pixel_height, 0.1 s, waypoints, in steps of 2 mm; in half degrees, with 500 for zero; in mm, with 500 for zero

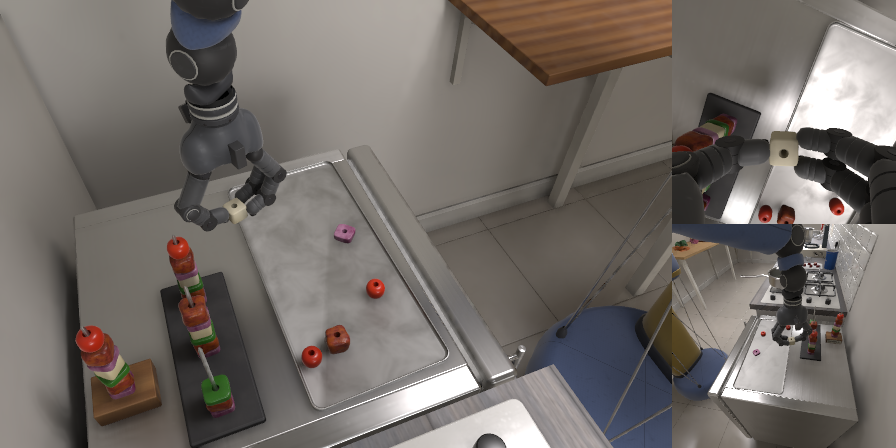R -154 575 545, 0 100 0, 77 0 64, 22, tips 0 -24 158, 15 21 160, -15 21 160. Camera 1548, -1 74 67, 100 1 0

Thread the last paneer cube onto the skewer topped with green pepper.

R232218493501498500486t500503499i500498499m500498499
